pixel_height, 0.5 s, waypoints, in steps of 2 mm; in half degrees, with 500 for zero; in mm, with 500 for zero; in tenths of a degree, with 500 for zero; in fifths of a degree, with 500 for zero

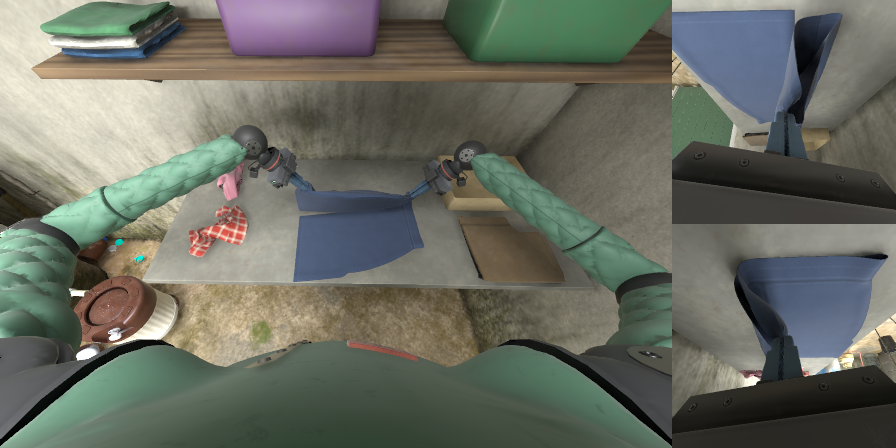R 287 614 557, -58 82 0, 18 13 -98, 3. L -109 539 525, 57 82 5, 17 -18 97, 2. Base. Head 0 55. Camera 1571, 0 82 57, 100 0 0

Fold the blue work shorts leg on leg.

R416205473520472500497 L301207507517528501498 B500500500 E501500
